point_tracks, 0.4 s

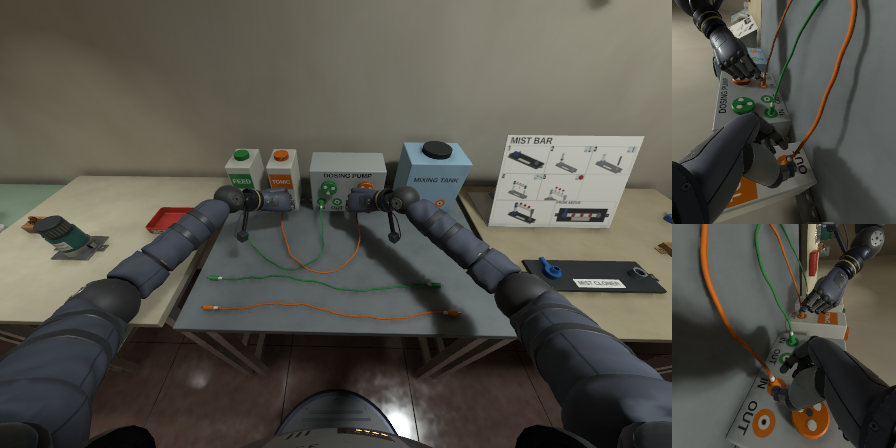R 72 -61 771, 0 -8 100, -100 0 0, 11, tips 15 28 125, 15 65 125, 6 43 74, -10 40 66, -22 39 60. L -180 -59 783, -4 -3 100, -100 4 -4, 11, tips 15 -28 124, 15 -65 125, 7 -43 74, -10 -40 66, -21 -39 59. Base. Head 0 47. Camera 588, 0 -68 -73
0: (359.8, 205.0, 0.651)
1: (360.5, 205.2, 0.771)
2: (351.3, 205.2, 0.771)
3: (0.015, 0.028, 0.125)
4: (0.015, 0.065, 0.125)
5: (0.006, 0.043, 0.074)
6: (-0.010, 0.040, 0.066)
7: (-0.022, 0.039, 0.060)
10: (275.6, 204.1, 0.663)
11: (279.0, 206.2, 0.782)
12: (287.9, 205.8, 0.784)
13: (0.015, -0.028, 0.124)
14: (0.015, -0.065, 0.125)
15: (0.007, -0.043, 0.074)
16: (-0.010, -0.040, 0.066)
17: (-0.021, -0.039, 0.059)
base: (0.000, 0.000, 0.000)
head: (-0.001, 0.819)

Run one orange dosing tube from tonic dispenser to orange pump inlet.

0: (359.7, 208.8, 0.662)
1: (360.3, 207.8, 0.781)
2: (351.3, 207.8, 0.781)
4: (0.015, 0.066, 0.125)
6: (-0.010, 0.040, 0.065)
10: (275.6, 204.1, 0.663)
11: (278.9, 206.2, 0.782)
12: (287.9, 205.8, 0.783)
13: (0.015, -0.027, 0.124)
17: (-0.021, -0.039, 0.060)
